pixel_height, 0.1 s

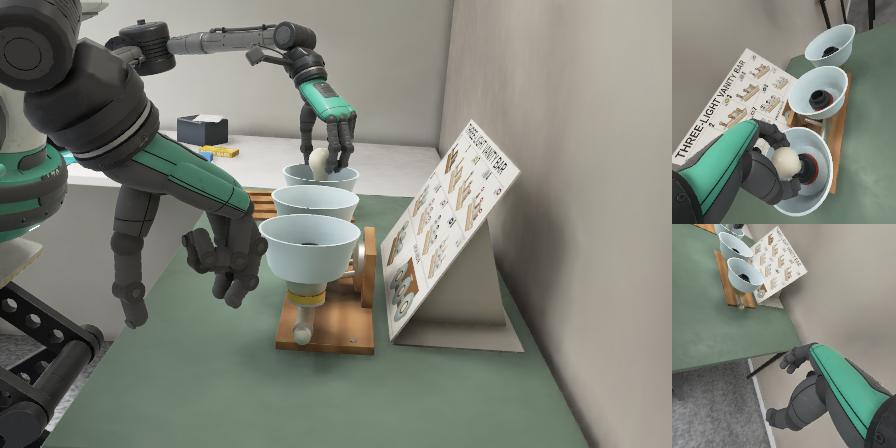R -101 224 506, 1 100 -1, 75 0 66, 62, tips 14 8 124, 23 85 125, 6 85 126, -10 40 66, -22 39 60. L -9 276 1225, -1 100 1, -68 -2 73, 47, tips 16 -16 124, 24 -77 125, 7 -78 125, -10 -40 66, -22 -39 60. Base. Camera 457, 2 30 95, 100 -6 0

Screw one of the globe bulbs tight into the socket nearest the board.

R184297232500500500501t500500500i500500500m500500500r500500499l501500500 L320160181500447499499t500500500i500500500m500501500r500499500l500500499 B500500500
